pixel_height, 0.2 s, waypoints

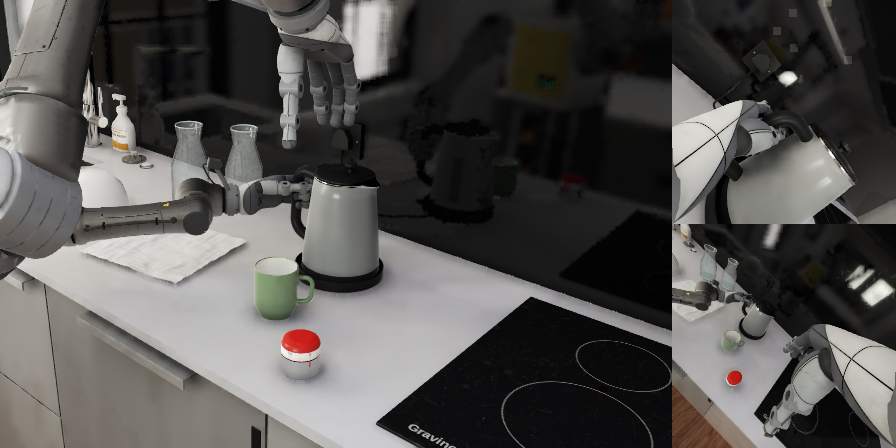R -23 228 852, 0 100 0, 42 0 91, 104, tips 9 -10 133, 25 112 135, 7 113 135, -11 113 131. L -26 508 1350, 90 0 -43, -43 1 -90, 0, tips 25 -84 119, 24 -94 112, 5 -62 90, -14 -64 95. Camera 661, 2 39 92, 100 -5 0

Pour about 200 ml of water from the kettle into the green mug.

R307124433500500500500 L311190166499498499500t503488490i500513495m500502497r500502497
